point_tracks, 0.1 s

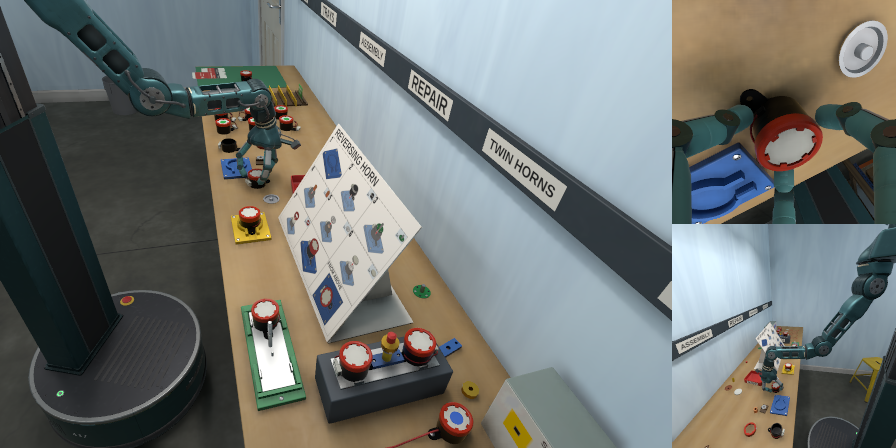R -235 -145 1239, -27 90 33, -51 16 -84, 59, tips 0 -37 152, 33 19 152, -33 19 152. Base. Camera 685, 8 -79 -60
0: (264.5, 135.1, 1.199)
1: (264.8, 173.6, 1.272)
2: (246.9, 175.2, 1.206)
3: (0.000, -0.037, 0.152)
4: (0.033, 0.019, 0.152)
5: (-0.033, 0.019, 0.152)
base: (0.000, 0.000, 0.000)

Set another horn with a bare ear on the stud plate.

0: (264.6, 135.0, 1.199)
1: (264.1, 173.6, 1.269)
2: (247.9, 175.1, 1.209)
3: (0.000, -0.033, 0.152)
4: (0.029, 0.017, 0.152)
5: (-0.029, 0.017, 0.152)
